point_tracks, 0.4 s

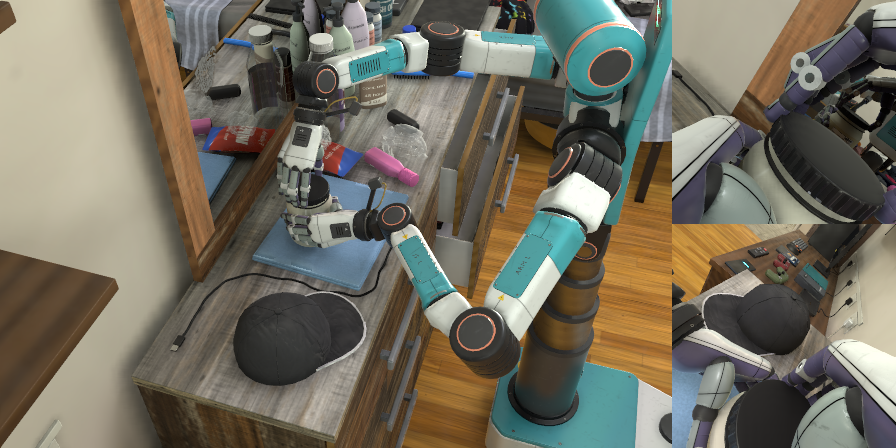R -54 -75 1477, 4 72 69, -35 66 -67, 80, tips 15 0 123, 21 95 122, 4 95 123, -13 90 119, -28 91 104. L -62 -32 1524, -48 -33 81, 85 -38 35, 89, tips 14 7 122, 21 -100 120, 4 -93 123, -13 -95 120, -28 -93 103. Camera 1995, -5 -73 -69
0: (304.4, 140.2, 1.395)
1: (317.6, 172.1, 1.511)
2: (299.4, 202.3, 1.444)
3: (0.015, 0.000, 0.123)
4: (0.021, 0.095, 0.122)
5: (0.004, 0.095, 0.123)
6: (-0.013, 0.090, 0.119)
7: (-0.028, 0.091, 0.104)
10: (333.0, 227.0, 1.427)
11: (327.9, 198.4, 1.543)
12: (283.5, 217.7, 1.505)
13: (0.014, 0.007, 0.122)
14: (0.021, -0.100, 0.120)
15: (0.004, -0.093, 0.123)
16: (-0.013, -0.095, 0.120)
17: (-0.028, -0.093, 0.103)

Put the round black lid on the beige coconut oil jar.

0: (303.0, 141.1, 1.394)
1: (325.6, 180.5, 1.491)
2: (289.2, 195.3, 1.462)
3: (0.018, 0.045, 0.115)
4: (0.020, 0.072, 0.123)
5: (0.004, 0.078, 0.122)
6: (-0.012, 0.086, 0.120)
7: (-0.028, 0.092, 0.103)
10: (333.1, 226.7, 1.426)
11: (324.9, 199.6, 1.540)
12: (286.6, 216.2, 1.506)
13: (0.012, -0.027, 0.121)
14: (0.021, -0.081, 0.123)
15: (0.004, -0.076, 0.122)
16: (-0.012, -0.086, 0.121)
